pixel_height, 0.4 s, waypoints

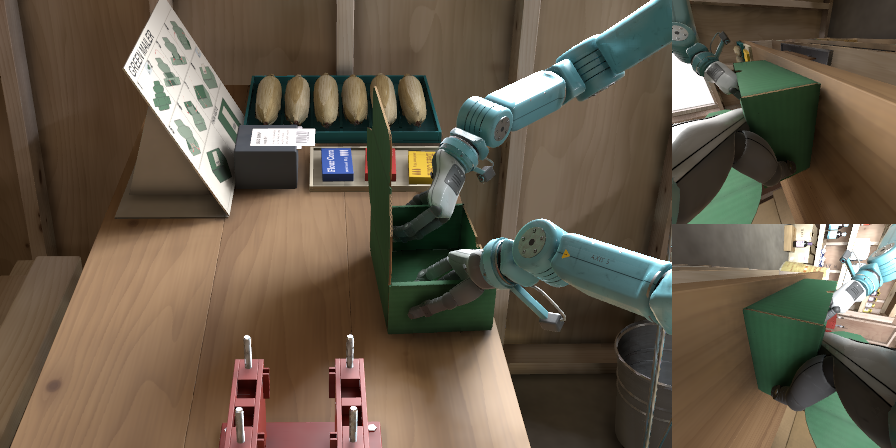R 97 732 1308, -79 61 2, 4 8 -100, 8, tips 13 35 123, 21 57 125, 4 58 123. L 114 734 1091, -78 62 -8, 5 -7 -100, 5, tips 12 -36 123, 19 -55 124, 5 -56 122. Base. Camera 772, 0 48 88, 100 0 0

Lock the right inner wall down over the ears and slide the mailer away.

R395224049498500500504t502499501i500500500m500505503 L417309035501502500495t504479492i501515493m500502499 B500500500
